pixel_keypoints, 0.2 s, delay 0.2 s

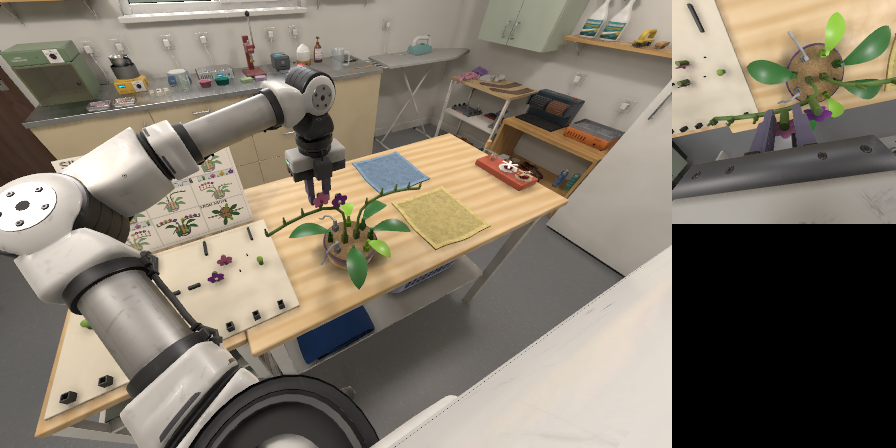R -39 -62 566, 1 69 73, 90 -33 30, 24. Base. Camera 605, 0 -70 -72

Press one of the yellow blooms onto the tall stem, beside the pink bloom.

R477372470471452472492443477 B500500500
